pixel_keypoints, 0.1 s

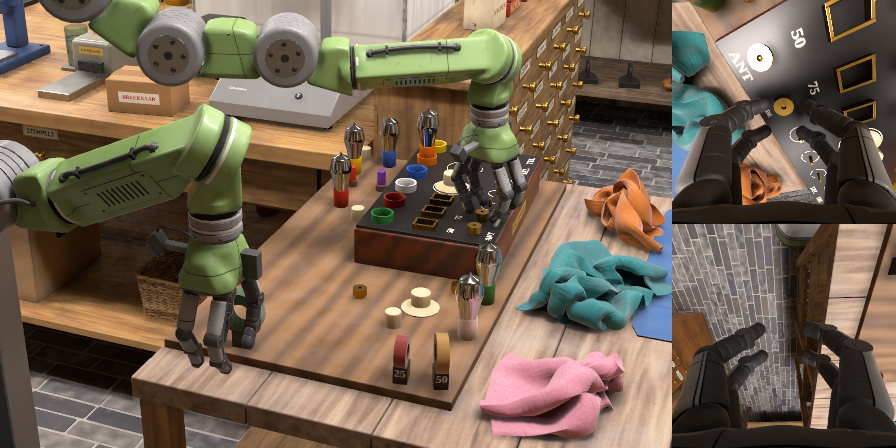R -134 145 1257, 0 90 43, 38 -40 84, 40, tips 18 -28 146, 18 28 146, -18 28 146, -18 -28 146. L 247 -29 1731, 6 88 47, -71 -30 64, 31, tips 18 24 146, 18 -23 146, -18 -23 147, -18 23 146. Base. Camera 821, 0 -90 -43

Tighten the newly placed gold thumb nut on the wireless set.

R381547500373703499399663501t500500500i500500500m500500500r500500500 L649370501630467496661472508t500500500i500499500m500500500r500499500
